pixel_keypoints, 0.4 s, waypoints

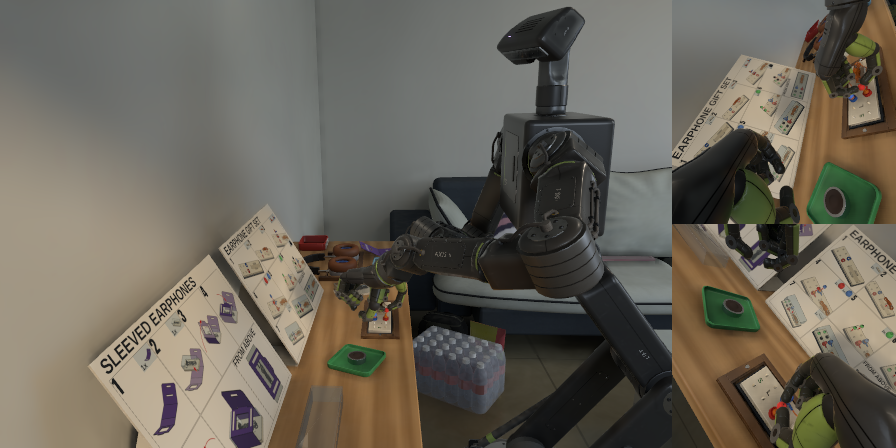R 121 217 1278, -4 97 23, -95 3 -30, 0, tips 18 35 106, 19 55 108, 7 43 68, -10 41 61, -22 40 55. L 40 191 1085, -30 91 29, 50 41 -76, 7, tips 18 -31 107, 18 -63 108, 6 -43 74, -10 -40 66, -21 -40 59. Base. Camera 567, -3 -97 -25

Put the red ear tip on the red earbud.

R551560501552629502542630500t500503499i500497499m500500501r500500500l500500500 L536559500520638502516630497t500500500i500500500m500500500r500500500l500500500 B500500500
